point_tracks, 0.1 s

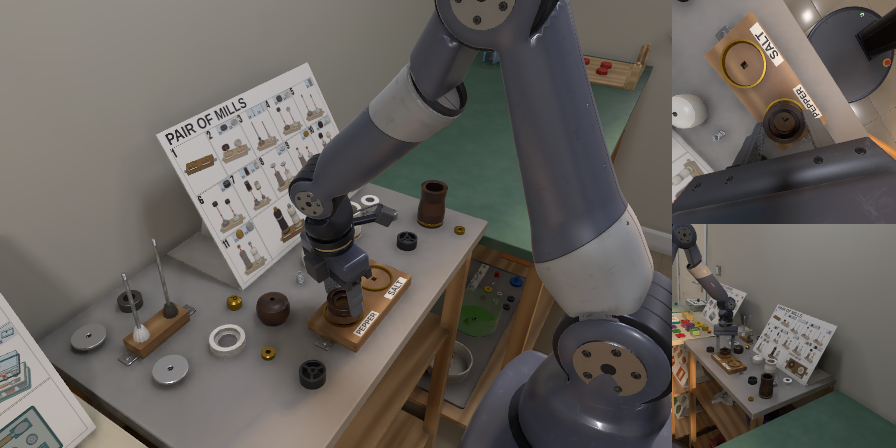R 12 116 856, 14 74 65, 60 46 -65, 55. Base. Camera 648, 1 -82 -58
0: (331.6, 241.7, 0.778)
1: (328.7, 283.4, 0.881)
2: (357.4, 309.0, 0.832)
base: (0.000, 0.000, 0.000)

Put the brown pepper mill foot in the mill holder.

0: (331.0, 248.4, 0.784)
1: (329.9, 290.6, 0.884)
2: (354.5, 313.0, 0.842)
